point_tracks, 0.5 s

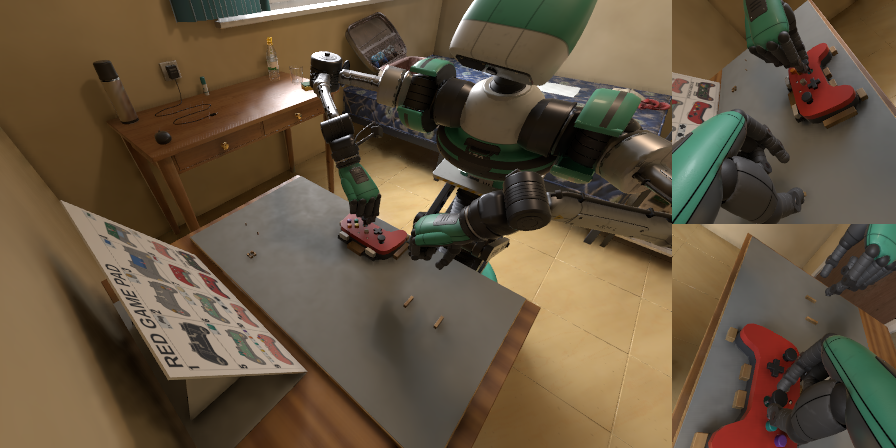R 73 -19 751, 2 74 67, 51 57 -65, 5, tips 15 33 124, 15 62 124, 7 45 63, -10 43 55, -22 42 51. L 183 68 590, 2 74 67, 83 36 -43, 17, tips 15 -25 124, 16 -70 125, 6 -44 74, -10 -41 66, -21 -40 60. Base. Camera 564, -2 -74 -67
0: (366.5, 174.8, 0.671)
1: (361.4, 212.8, 0.759)
2: (367.1, 218.3, 0.743)
3: (0.015, 0.033, 0.124)
4: (0.015, 0.062, 0.124)
5: (0.007, 0.045, 0.063)
6: (-0.010, 0.043, 0.055)
7: (-0.022, 0.042, 0.051)
10: (440.9, 210.4, 0.510)
11: (436.9, 261.4, 0.582)
12: (418.9, 253.7, 0.598)
13: (0.015, -0.025, 0.124)
14: (0.016, -0.070, 0.125)
15: (0.006, -0.044, 0.074)
16: (-0.010, -0.041, 0.066)
17: (-0.021, -0.040, 0.060)
base: (0.000, 0.000, 0.000)

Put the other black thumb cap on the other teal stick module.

0: (366.5, 176.6, 0.674)
1: (362.0, 214.8, 0.760)
2: (366.5, 219.2, 0.747)
3: (0.016, 0.043, 0.121)
4: (0.016, 0.054, 0.122)
5: (0.006, 0.045, 0.063)
6: (-0.010, 0.044, 0.055)
7: (-0.021, 0.041, 0.051)
10: (441.0, 210.4, 0.510)
11: (436.9, 261.4, 0.582)
12: (418.9, 253.7, 0.598)
14: (0.015, -0.070, 0.125)
